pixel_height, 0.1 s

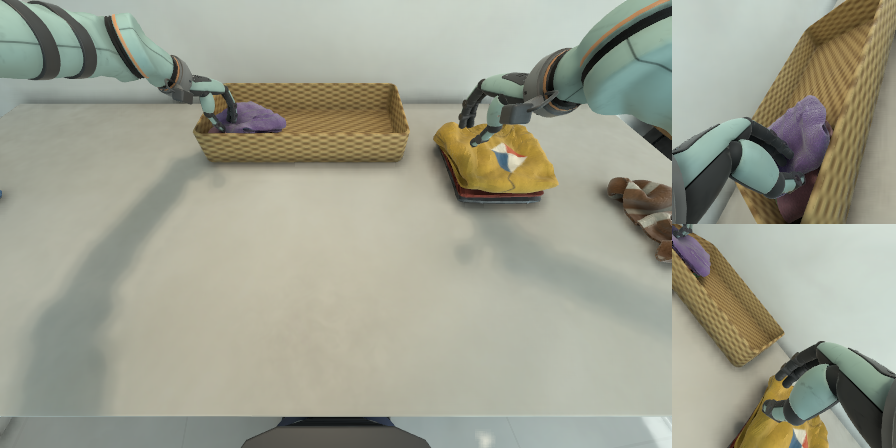R 219 234 352, -3 98 19, -15 -20 97, 26, tips 13 20 104, 17 59 105, 3 59 105. L -247 313 504, 2 100 5, -47 5 -88, 19, tips 14 -23 104, 17 -55 105, 4 -55 105. Base. Head 0 34. Camera 396, 0 81 58, 100 0 0

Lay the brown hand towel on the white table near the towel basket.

R470130162500500500500t500500500i500499500m500500500 L225120085500500500506t499503500i500497500m500496500 B500500500 E500500
